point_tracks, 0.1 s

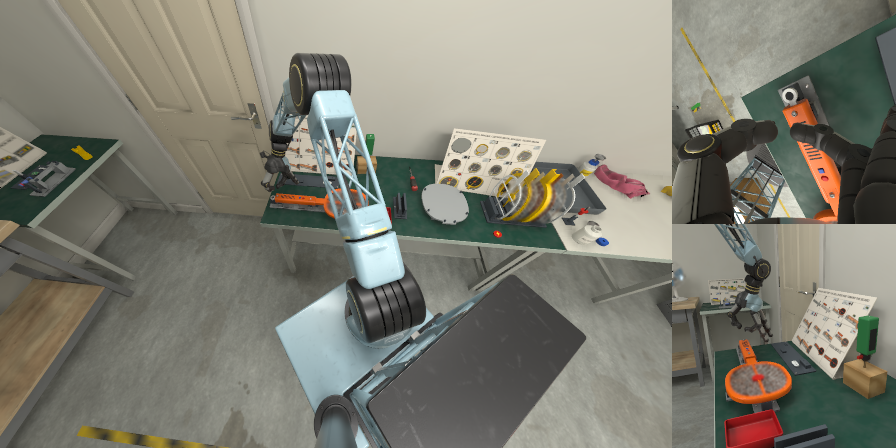R -297 -173 1094, -24 74 63, 55 -43 72, 13, tips 0 -19 158, 30 123 159, 0 17 160, -30 122 159. Camera 912, 0 -57 -82
0: (276.2, 165.4, 1.018)
1: (271.7, 188.6, 1.082)
2: (276.8, 186.5, 1.106)
3: (0.000, -0.019, 0.158)
4: (0.030, 0.123, 0.159)
5: (0.000, 0.017, 0.160)
6: (-0.030, 0.122, 0.159)

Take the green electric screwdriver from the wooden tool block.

0: (276.1, 165.1, 1.017)
1: (271.6, 188.3, 1.080)
2: (276.7, 186.2, 1.104)
3: (0.000, -0.020, 0.158)
4: (0.030, 0.125, 0.157)
6: (-0.030, 0.126, 0.155)
